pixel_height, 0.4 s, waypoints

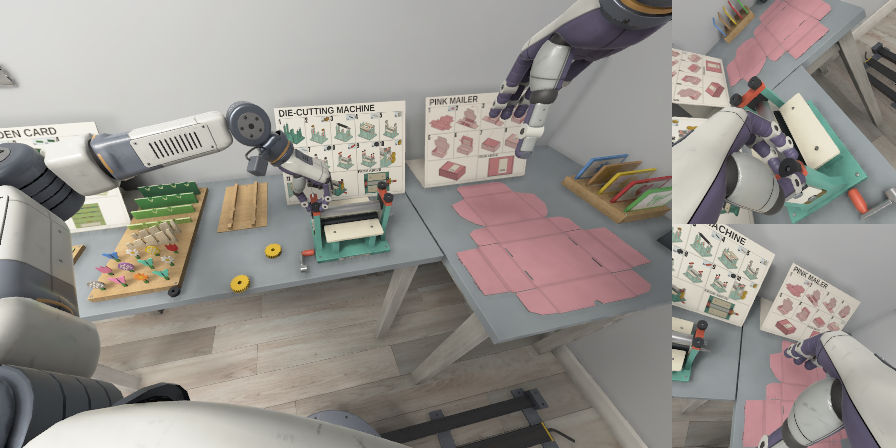R 232 136 307, 0 100 0, 23 0 97, 96, tips 15 -12 123, 21 106 124, 4 106 125, -13 107 122, -28 104 102. L -51 374 419, 0 100 1, -99 0 -14, 11, tips 22 -34 123, 25 -63 125, 3 -58 124, -10 -43 56, -22 -42 51. Base. Camera 540, 0 73 69, 100 0 0

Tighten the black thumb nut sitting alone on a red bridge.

R511126405500500500500 L314204166500498500489t498498499i499501500m501501500r500500500l501501501 B500500500
